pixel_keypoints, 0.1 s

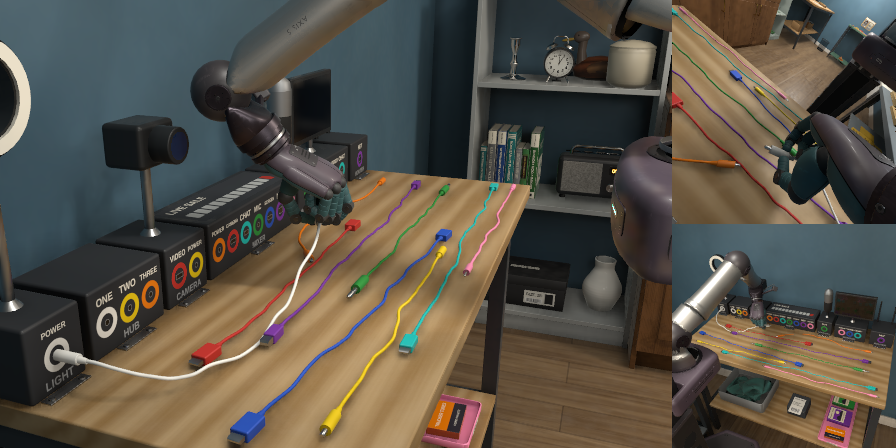R -24 6 983, 3 87 49, 100 1 -8, 0, tips 18 37 105, 19 56 107, 7 45 63, -10 42 56, -22 42 51. Base. Camera 1196, 0 -95 -32

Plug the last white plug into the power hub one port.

R498361429492489432507487436t502518489i504482489m500499501r500500500l501499500 B500500500
